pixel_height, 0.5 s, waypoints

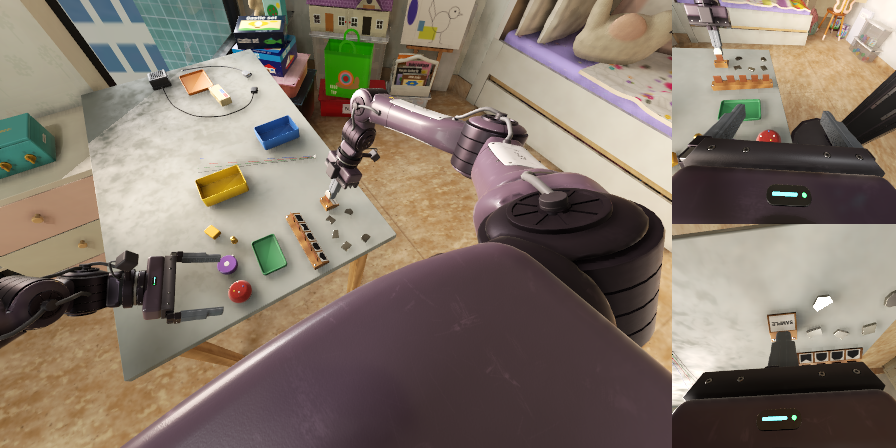R -11 657 503, -33 92 -21, 49 -1 -87, 0. L -251 555 190, 86 46 22, 27 -4 -96, 110. Camera 701, 0 86 52, 100 0 0

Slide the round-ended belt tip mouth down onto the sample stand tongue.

R330193045515500475500 L215282146500500500500
